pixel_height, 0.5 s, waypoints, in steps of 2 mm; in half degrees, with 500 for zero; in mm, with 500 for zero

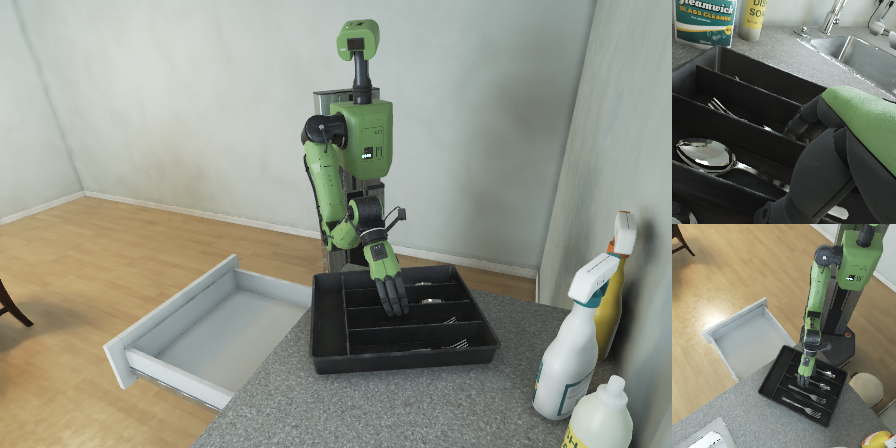R 116 524 685, 27 96 -12, -2 -12 -99, 66, tips 15 6 125, 20 86 125, 4 87 125, -13 88 122. Camera 1471, -3 43 90, 100 6 0

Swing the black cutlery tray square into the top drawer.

R399282495500500501486t503546489i500475497m500486498r500493500
